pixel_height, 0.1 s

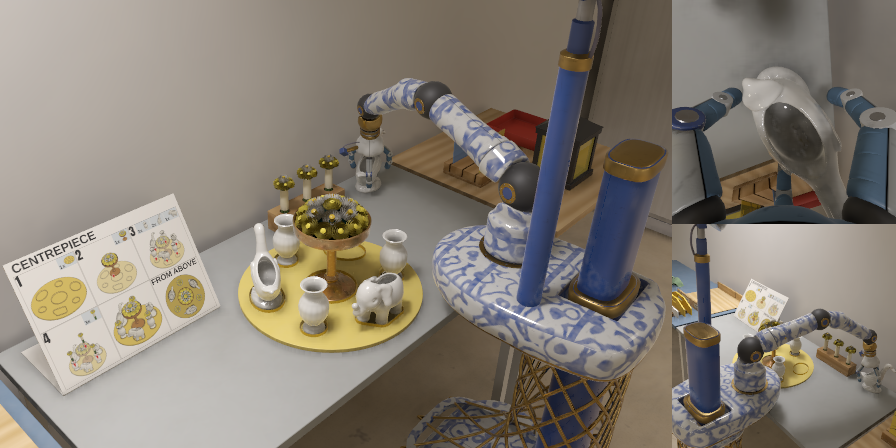R 122 1069 2010, 5 97 23, 7 -24 97, 105, tips 0 -59 147, 53 31 147, -53 31 147. Base. Camera 1130, 1 53 85, 100 -1 0

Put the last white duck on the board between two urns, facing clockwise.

R369172053500500500495t500500500i497498500m503498500 B500500500
